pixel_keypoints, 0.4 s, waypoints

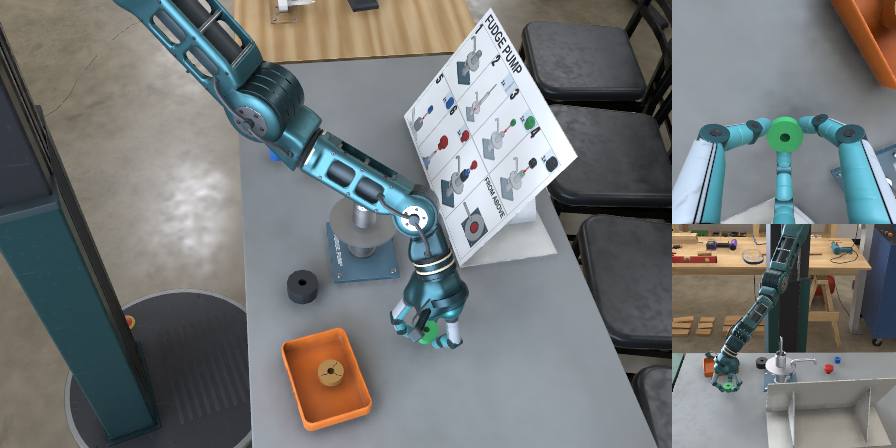R 151 174 1126, -2 64 77, -57 -64 52, 33, tips 0 -25 151, 23 14 151, -19 11 150. Base. Camera 1817, 2 -64 -77

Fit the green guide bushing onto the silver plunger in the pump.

R600590495598665498582640492t500529484i463478473m531482478 B500500500
